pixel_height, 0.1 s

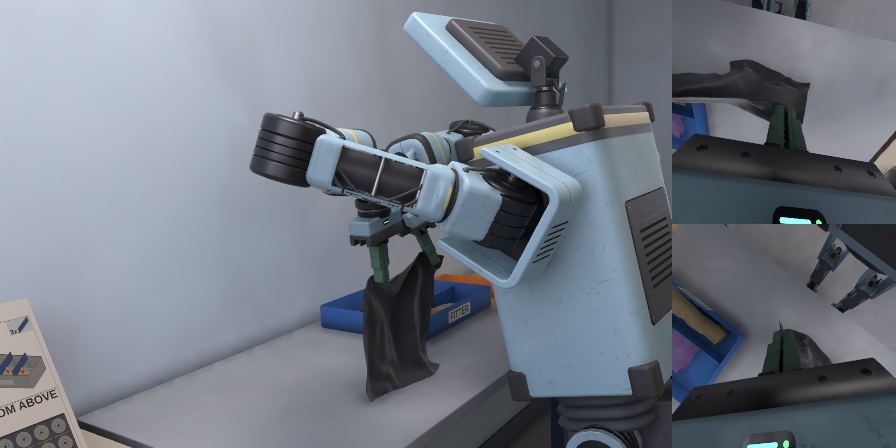R 193 296 1510, 40 91 8, 21 0 -98, 2. L 73 293 1351, 7 99 10, -61 13 -78, 3. Base. Camera 534, -1 14 99, 100 5 0

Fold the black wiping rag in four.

R421268212500500501498 L370286216500500500503 B500500500
